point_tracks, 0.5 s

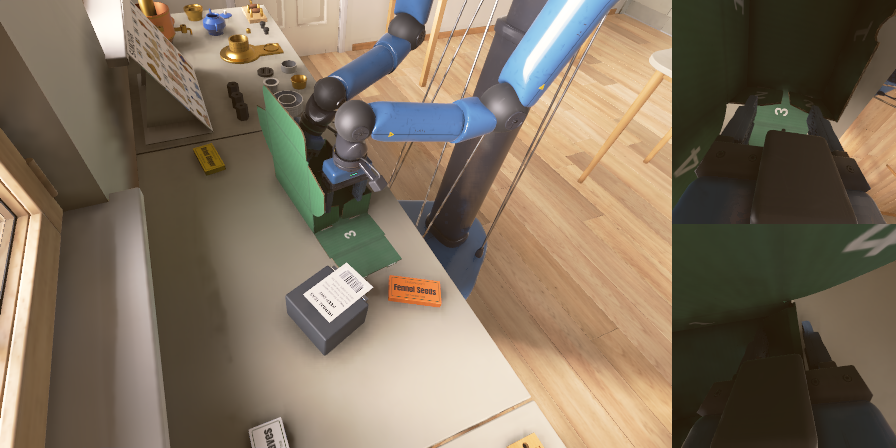R -125 -157 1004, -49 67 56, -49 -74 45, 50. L 14 -57 868, -10 59 80, 86 -35 36, 73. Base. Camera 710, 5 -64 -76
0: (308.8, 128.4, 0.937)
1: (294.2, 173.5, 0.988)
2: (282.9, 155.9, 1.020)
10: (347.2, 160.9, 0.772)
11: (357.7, 192.2, 0.884)
12: (323.4, 205.2, 0.851)
base: (0.000, 0.000, 0.000)

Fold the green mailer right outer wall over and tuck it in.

0: (307.6, 129.1, 0.941)
1: (289.5, 168.6, 1.001)
2: (284.6, 161.0, 1.015)
10: (346.6, 165.1, 0.779)
11: (358.0, 195.2, 0.892)
12: (323.6, 208.7, 0.859)
